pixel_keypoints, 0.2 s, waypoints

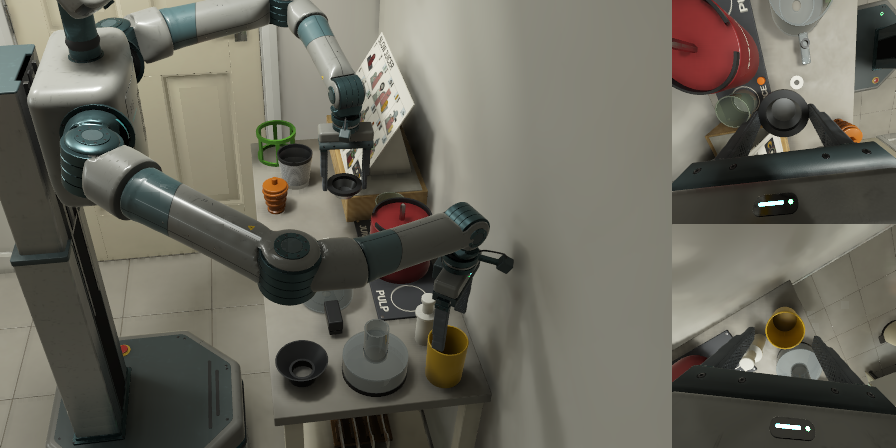R 231 205 1476, 0 78 63, -49 55 -68, 108. L 21 -101 1819, -1 77 63, -100 5 -8, 87. Base. Camera 1242, 0 -78 -63

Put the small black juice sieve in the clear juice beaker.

R618585500 L535359490514421491553418491 B500500500
